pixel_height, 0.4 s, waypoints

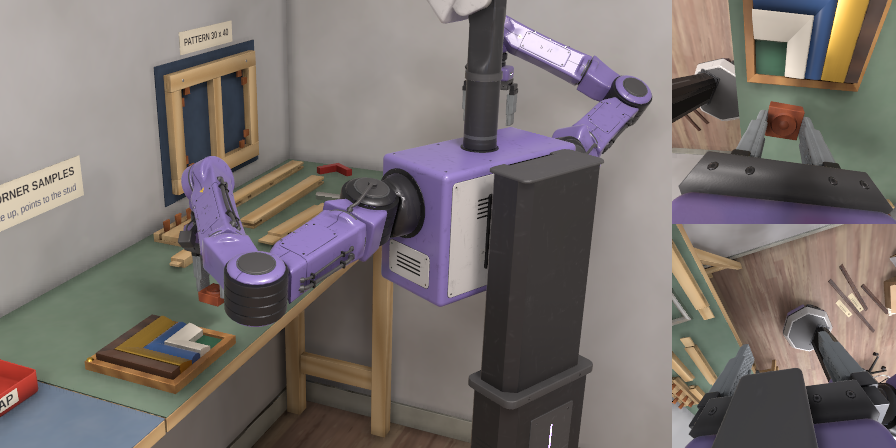R 359 479 1954, 0 100 0, 88 0 -48, 94. L -230 675 1436, 0 100 1, -86 -1 51, 45. Base. Camera 761, 0 36 93, 100 0 0

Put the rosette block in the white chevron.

R487117282 L205311073499489500489
